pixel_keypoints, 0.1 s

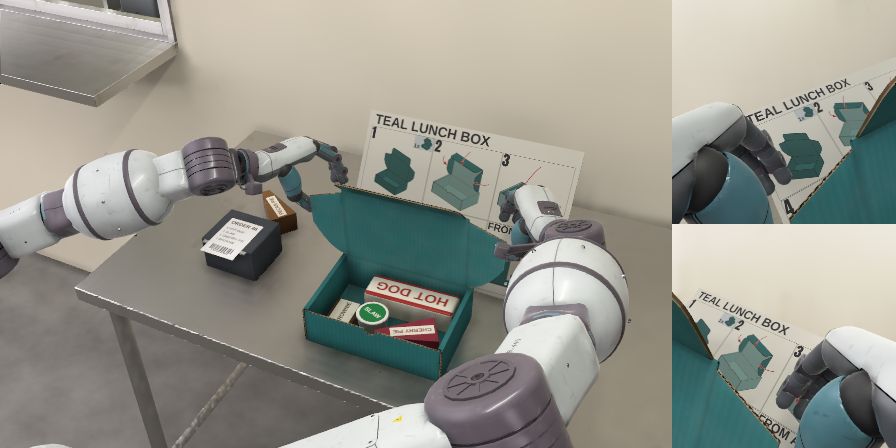R 301 17 1335, -15 38 91, 13 -91 40, 50, tips 21 23 153, 30 93 155, 6 93 155. L -16 -63 1464, 56 56 61, -55 81 -23, 50, tips 21 -23 153, 30 -94 155, 6 -93 154. Base. Camera 1023, -5 -79 -61

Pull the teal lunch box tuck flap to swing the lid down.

R684474493665551490672494494t500500500 L457400485477483490496435497t500500500i500500500m500500500 B500500500
